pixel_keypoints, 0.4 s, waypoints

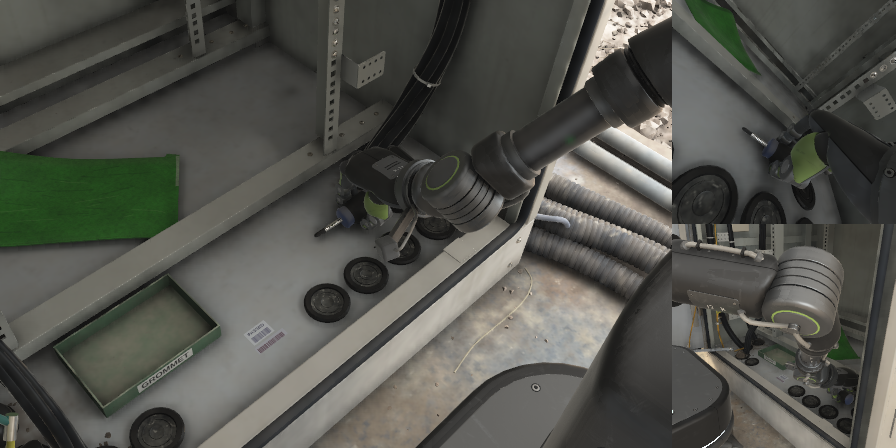R 26 -24 933, -17 47 87, -56 -77 30, 27, tips 15 25 113, 25 67 113, 6 71 114, -12 46 59, -25 44 54. Camera 807, 4 -67 -74

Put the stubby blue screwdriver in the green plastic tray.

R537366468524462474509433470t503516496i499492498m500495500r500500498l500500499
